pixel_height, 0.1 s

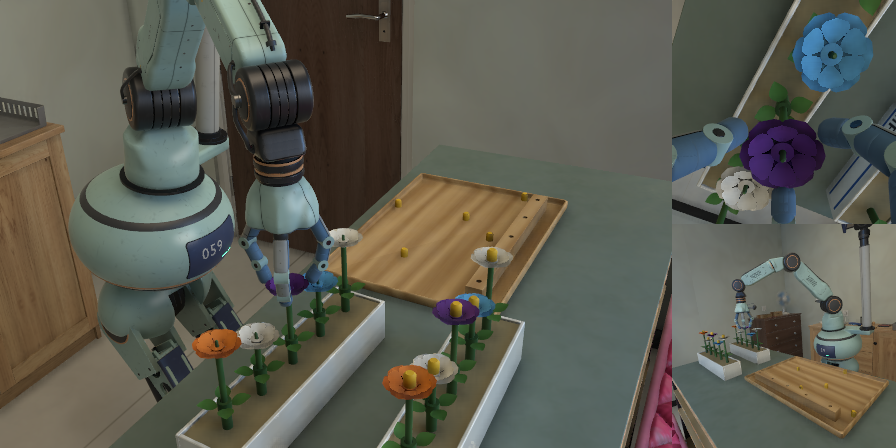R -79 501 799, 0 100 1, 86 1 -51, 54, tips 0 -35 147, 30 17 147, -30 17 146. Base. Camera 699, -2 46 89, 100 3 0

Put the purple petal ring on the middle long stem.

R288262222500499500507t500497500i504502500m497501500 B500500500
